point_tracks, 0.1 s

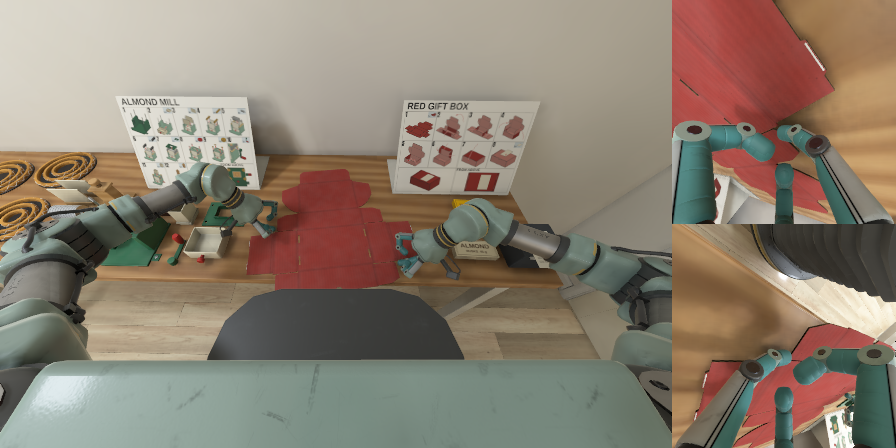R 194 112 659, -44 51 74, -90 -20 -39, 10, tips 0 1 146, 17 9 109, -16 9 109. L -208 14 728, 44 52 73, -89 18 41, 10, tips 0 0 146, 16 -9 109, -17 -9 109. Base. Head 0 55. Camera 617, 0 -57 -82
0: (431.6, 242.9, 0.571)
1: (404.7, 261.9, 0.665)
2: (396.7, 260.5, 0.653)
3: (0.000, 0.001, 0.146)
4: (0.017, 0.009, 0.109)
5: (-0.016, 0.009, 0.109)
10: (243.7, 205.9, 0.640)
11: (267.5, 228.0, 0.734)
12: (274.6, 226.4, 0.721)
13: (0.000, 0.000, 0.146)
14: (0.016, -0.009, 0.109)
15: (-0.017, -0.009, 0.109)
base: (0.000, 0.000, 0.000)
head: (-0.002, 0.961)

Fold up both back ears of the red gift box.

0: (431.0, 238.9, 0.579)
1: (405.2, 258.3, 0.675)
2: (396.1, 256.6, 0.661)
3: (0.000, -0.008, 0.151)
4: (0.017, 0.010, 0.109)
10: (249.8, 200.5, 0.653)
11: (271.9, 223.1, 0.747)
12: (279.8, 221.2, 0.734)
13: (0.000, 0.006, 0.150)
14: (0.016, -0.010, 0.109)
15: (-0.017, -0.009, 0.108)
